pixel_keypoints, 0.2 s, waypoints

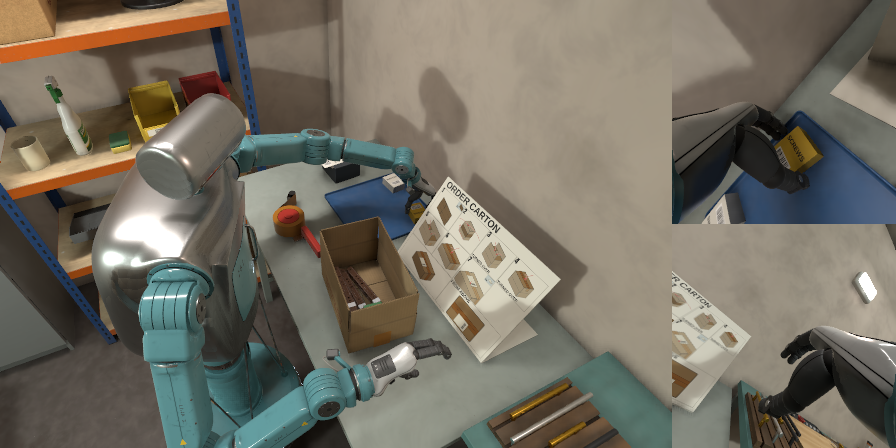R 184 277 838, 77 26 59, 57 -68 -46, 70, tips 15 4 125, 21 89 125, 4 90 125. L 287 -51 1448, -13 74 66, -95 11 -31, 70, tips 15 -5 125, 21 -89 125, 4 -90 125. Base. Camera 1795, -2 -72 -70

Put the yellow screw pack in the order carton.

R549698500574722501607685498i500500500m500501501 L589440508571483508590480506t500499500i500500500m500500500 B500500500
